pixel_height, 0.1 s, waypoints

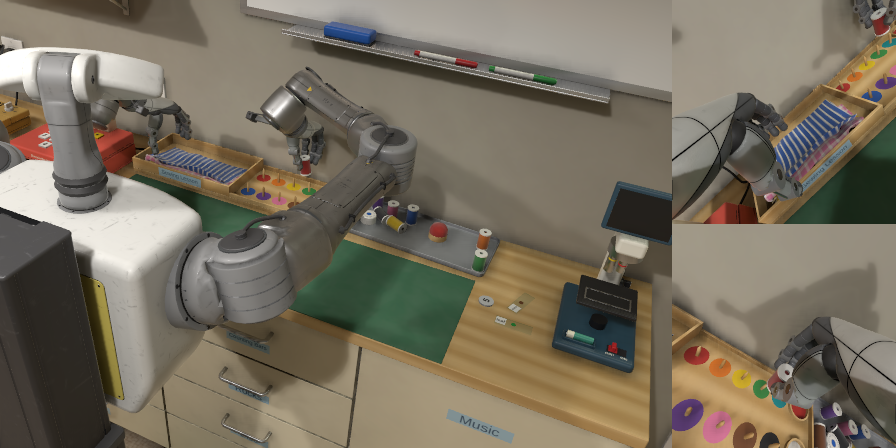R -30 741 1362, 6 99 11, 45 -13 88, 21, tips 15 32 134, 25 68 135, 6 70 135, -11 63 132. L -365 732 1403, 8 99 11, -60 14 -79, 77, tips 11 -4 134, 25 -97 135, 6 -98 135, -12 -98 131. Base. Camera 851, 4 56 83, 100 -7 0

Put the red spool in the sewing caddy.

R275151105501506499485t499507498i499497499m500496498 L170141118500500500499t500499499i500500500m500501500r500501500 B500499500
